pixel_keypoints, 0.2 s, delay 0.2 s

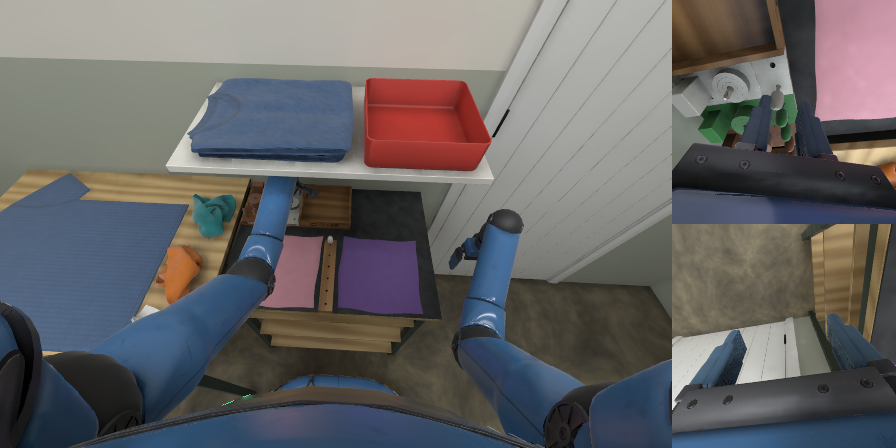R 421 130 856, 0 58 81, -100 -4 3, 94. L -172 -50 896, -18 50 85, -42 74 -53, 30. Head 3 54. Camera 794, 0 -58 -81

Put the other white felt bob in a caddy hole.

R648530500649561500613558500 L459453478454491486463477482 E501500
